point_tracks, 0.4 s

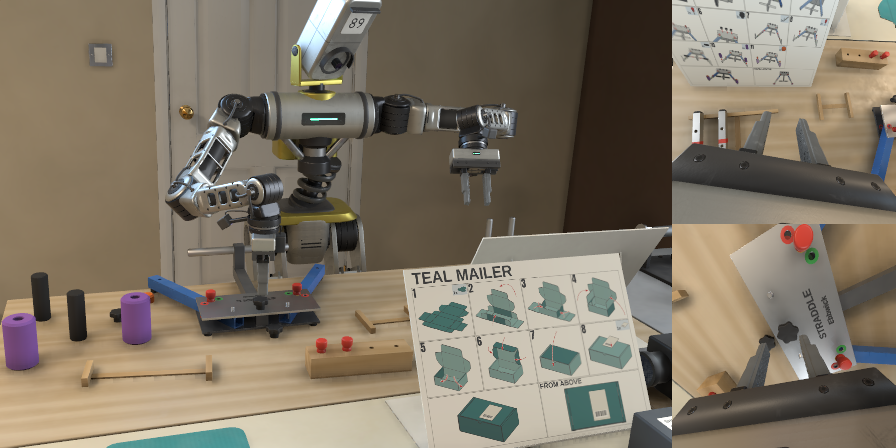R -155 129 1549, -4 96 28, -8 -28 96, 43. L 329 -57 1703, 0 94 -33, -100 -2 -5, 36. Base. Camera 670, 4 -96 -28
0: (263.0, 229.8, 1.516)
1: (261.9, 289.3, 1.519)
2: (262.5, 278.6, 1.579)
10: (472.7, 151.6, 1.742)
11: (464.1, 198.2, 1.701)
12: (488.0, 198.6, 1.704)
base: (0.000, 0.000, 0.000)

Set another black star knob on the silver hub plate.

0: (266.0, 230.8, 1.505)
1: (273.6, 290.1, 1.514)
2: (257.5, 280.2, 1.564)
10: (472.7, 151.8, 1.743)
11: (464.1, 198.3, 1.701)
12: (487.9, 198.8, 1.704)
